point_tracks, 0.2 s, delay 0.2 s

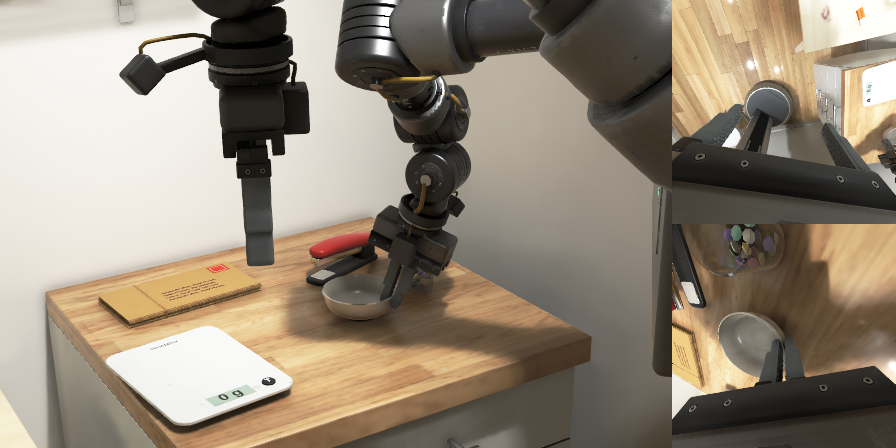R 81 103 1603, -27 84 46, 87 43 -26, 6. L -64 -1 918, 3 94 35, -9 -35 93, 110. Camera 1573, -3 -94 -35
0: (417.3, 224.6, 1.547)
1: (383.6, 291.2, 1.606)
2: (399.4, 299.1, 1.600)
10: (248.7, 78.1, 0.876)
11: (255.5, 196.0, 0.979)
12: (259.1, 251.2, 0.858)

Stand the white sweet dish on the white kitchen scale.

0: (417.5, 219.0, 1.545)
1: (385.2, 287.0, 1.603)
2: (397.6, 293.1, 1.598)
10: (248.8, 78.0, 0.876)
11: (255.6, 195.9, 0.979)
12: (259.2, 251.1, 0.857)
